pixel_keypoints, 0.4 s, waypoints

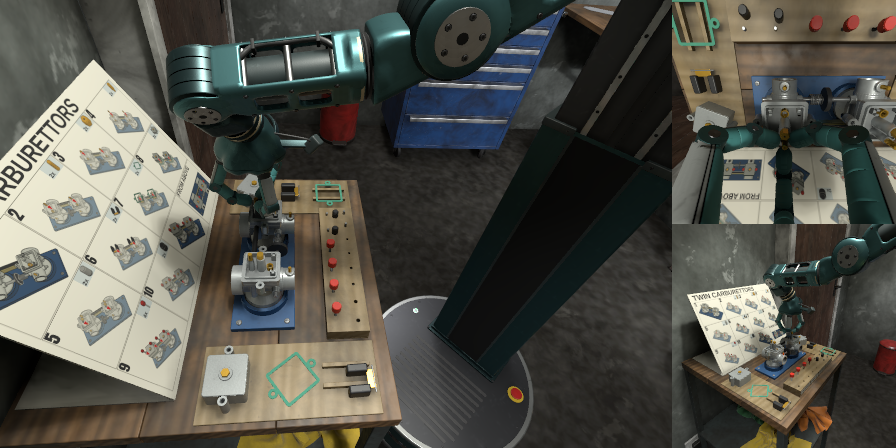R -132 -32 601, -8 69 72, -43 63 -65, 12, tips 0 -14 135, 13 7 136, -12 7 136. Base. Camera 520, 8 -69 -72

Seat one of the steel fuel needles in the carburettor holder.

R420361479430448485417467478t500499501i500500500m499501501 B500500500
